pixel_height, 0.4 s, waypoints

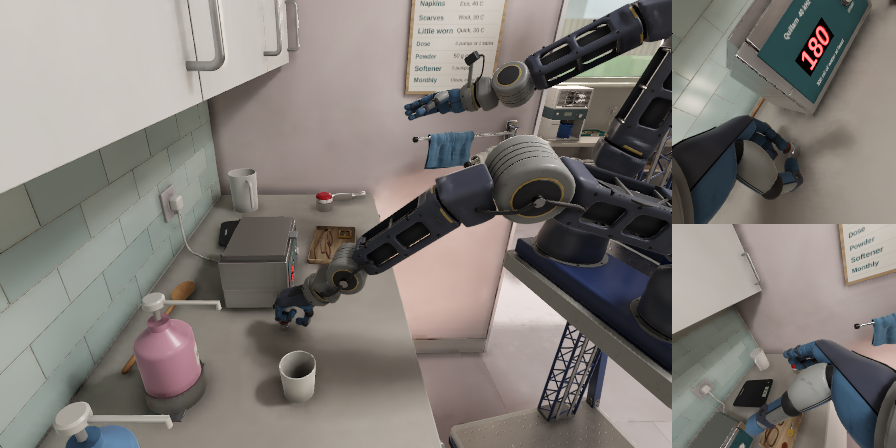R 187 146 920, -93 36 -10, -8 8 99, 81, tips 13 -10 103, 18 89 104, 3 90 105, -11 90 102. L -97 541 625, -13 99 4, 94 14 -31, 8, tips 14 -25 91, 15 -54 92, 5 -36 62, -8 -34 55. Camera 562, 0 44 90, 100 0 0

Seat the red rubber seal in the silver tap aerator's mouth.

R413109415500500500500 L291323014500500500501t500501500i500501500m500500500r500500500
